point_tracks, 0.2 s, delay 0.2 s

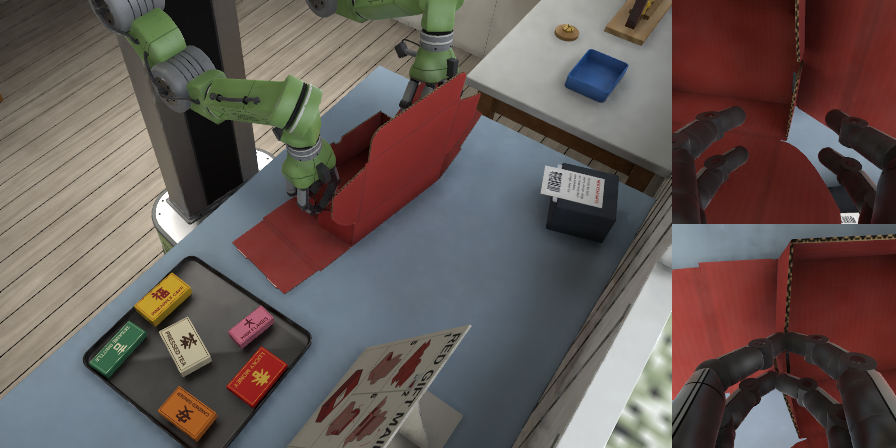R -37 -50 1155, 10 52 85, 75 -60 28, 0, tips 18 -3 146, 18 6 146, -18 -1 143, -18 -11 148. L 185 -205 1206, 2 80 59, 72 -43 55, 63, tips 18 40 147, 18 -38 147, -18 -38 147, -18 38 147. Base. Camera 976, 1 -60 -80
0: (306.4, 157.6, 1.053)
1: (311.5, 199.8, 1.152)
2: (319.6, 193.5, 1.157)
3: (0.018, -0.003, 0.146)
4: (0.018, 0.006, 0.146)
5: (-0.018, -0.001, 0.143)
6: (-0.018, -0.011, 0.148)
10: (433.5, 60.3, 1.135)
11: (441.9, 112.1, 1.229)
12: (415.4, 126.1, 1.184)
13: (0.018, 0.040, 0.147)
14: (0.018, -0.038, 0.147)
15: (-0.018, -0.038, 0.147)
16: (-0.018, 0.038, 0.147)
base: (0.000, 0.000, 0.000)

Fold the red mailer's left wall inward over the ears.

0: (306.9, 160.1, 1.058)
1: (311.6, 201.7, 1.157)
2: (319.6, 195.5, 1.163)
3: (0.018, 0.002, 0.144)
4: (0.018, -0.004, 0.142)
5: (-0.018, -0.005, 0.142)
6: (-0.018, 0.001, 0.143)
10: (455.2, 31.5, 1.145)
11: (457.2, 85.3, 1.242)
12: (430.8, 96.8, 1.192)
13: (0.018, 0.041, 0.147)
14: (0.018, -0.041, 0.147)
15: (-0.018, -0.041, 0.146)
16: (-0.018, 0.041, 0.147)
